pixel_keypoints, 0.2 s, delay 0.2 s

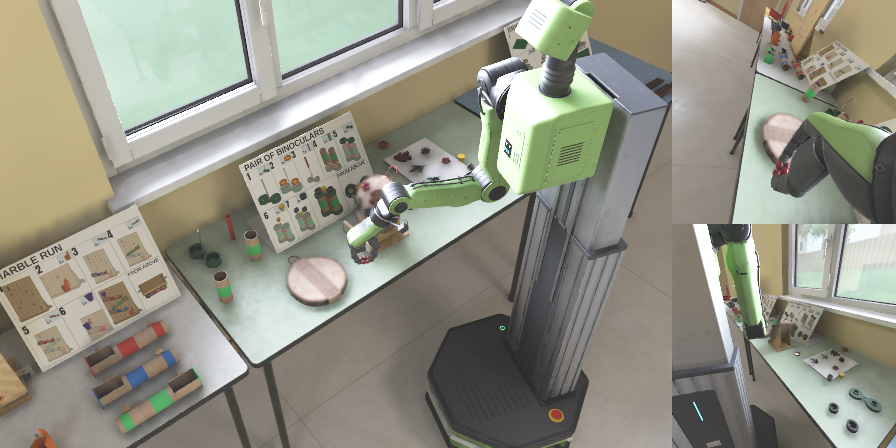R 79 102 1857, 9 72 69, -98 20 -8, 11, tips 15 26 124, 16 60 126, 7 44 64, -10 43 57. Base. Camera 1480, -6 -71 -70

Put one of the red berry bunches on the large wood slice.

R494538499500578501493580501t501513497i501489496m500500500r500500500 B500500500
